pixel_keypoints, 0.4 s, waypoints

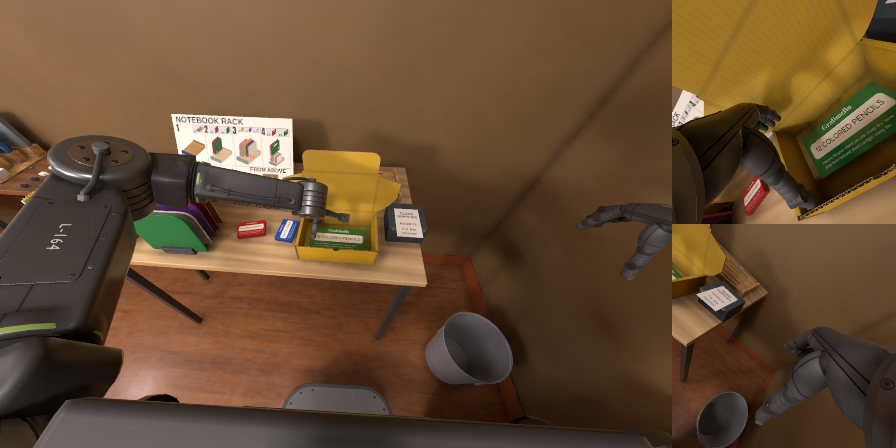R 450 37 375, 0 65 76, 5 -76 65, 81, tips 13 -10 103, 18 89 104, 3 90 105, -11 90 102, -24 88 86. L -59 -9 647, -13 63 77, -4 77 -64, 81, tips 13 17 99, 18 -96 100, 3 -97 102, -10 -97 98, -23 -92 83. Base. Head 3 50. Camera 607, 0 -64 -76

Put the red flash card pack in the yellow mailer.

R850451500790572500746498500 L410434542420499537423463534t500500500i500499500m500500500r500500500l500498498 B500500500
